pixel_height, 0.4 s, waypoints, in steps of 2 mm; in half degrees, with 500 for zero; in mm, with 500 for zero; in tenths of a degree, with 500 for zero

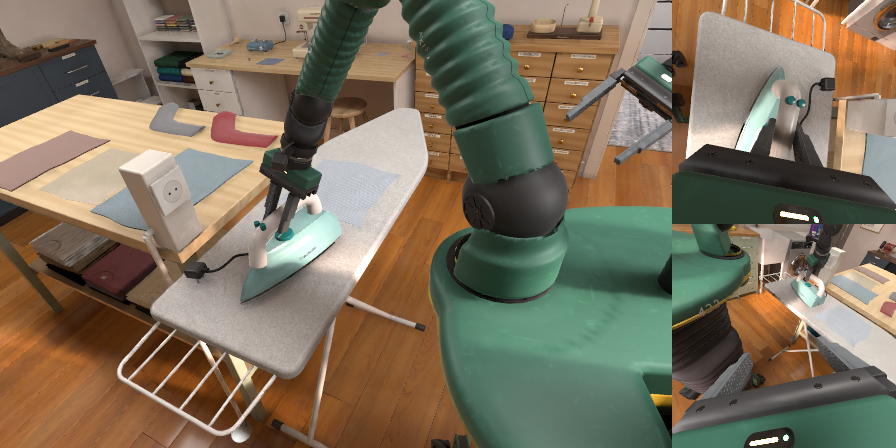R 448 387 688, -80 58 -16, -43 -36 83, 110. L -179 503 656, -41 91 -7, -77 -30 56, 29. Base. Camera 1505, -7 62 78, 99 11 0

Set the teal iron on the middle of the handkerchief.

R597134559500500500500 L301180504502504501471 B500500500
